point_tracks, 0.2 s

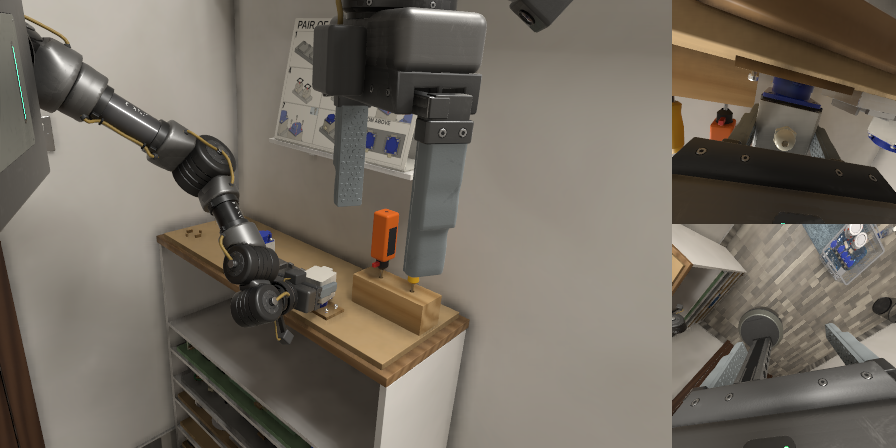R 29 -5 310, -5 93 35, 32 35 -88, 110. L -38 131 1059, 53 -10 84, -84 -22 50, 59. Base. Camera 570, 5 -93 -35
0: (396.6, 14.9, 0.268)
1: (345.3, 187.0, 0.367)
2: (428.3, 256.0, 0.253)
10: (284.9, 294.1, 0.958)
11: (303.7, 277.0, 1.079)
12: (333.0, 287.0, 1.039)
base: (0.000, 0.000, 0.000)

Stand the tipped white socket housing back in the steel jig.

0: (396.2, 14.8, 0.268)
1: (345.1, 186.9, 0.367)
2: (428.0, 255.8, 0.253)
10: (282.5, 292.7, 0.960)
11: (303.3, 277.0, 1.079)
12: (328.7, 285.8, 1.044)
